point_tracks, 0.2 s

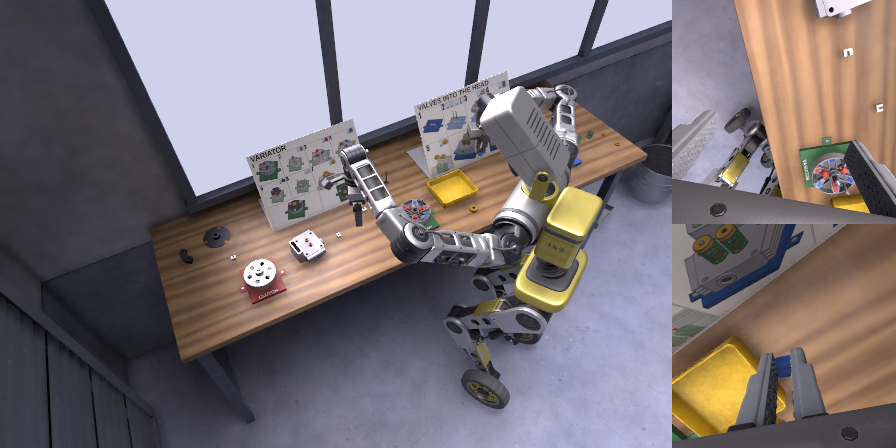R 547 -282 1791, 10 63 77, 99 -10 -5, 13. L 68 -50 1448, 9 64 77, -1 -77 64, 110. Base. Camera 1371, -9 -63 -77
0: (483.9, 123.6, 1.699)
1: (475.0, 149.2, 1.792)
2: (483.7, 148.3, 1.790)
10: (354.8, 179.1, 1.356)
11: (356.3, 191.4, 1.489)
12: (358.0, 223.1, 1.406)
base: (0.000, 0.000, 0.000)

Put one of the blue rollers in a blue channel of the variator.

0: (471.7, 130.9, 1.680)
1: (464.9, 156.3, 1.772)
2: (470.4, 155.9, 1.771)
